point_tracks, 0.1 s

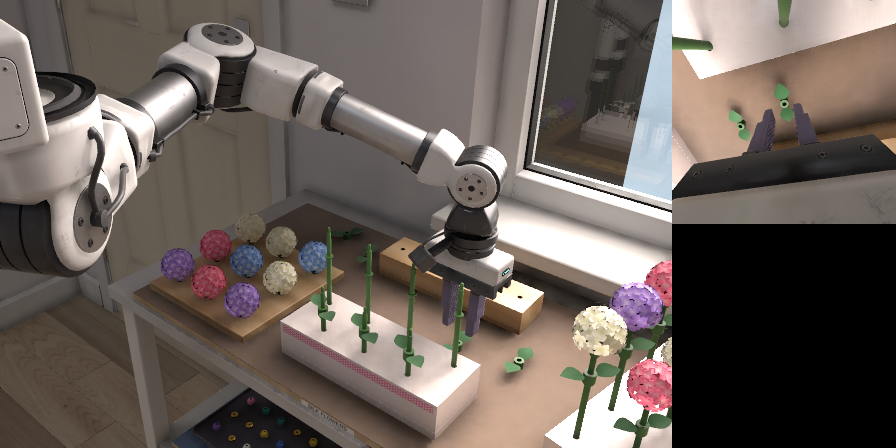R 175 136 987, -1 87 49, -75 -33 58, 27. Base. Camera 1408, 0 -88 -48
0: (468.3, 246.7, 0.928)
1: (474.2, 326.9, 0.973)
2: (445.7, 313.1, 1.000)
base: (0.000, 0.000, 0.000)

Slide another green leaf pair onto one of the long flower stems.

0: (466.6, 258.7, 0.936)
1: (472.6, 337.6, 0.982)
2: (444.2, 323.8, 1.009)
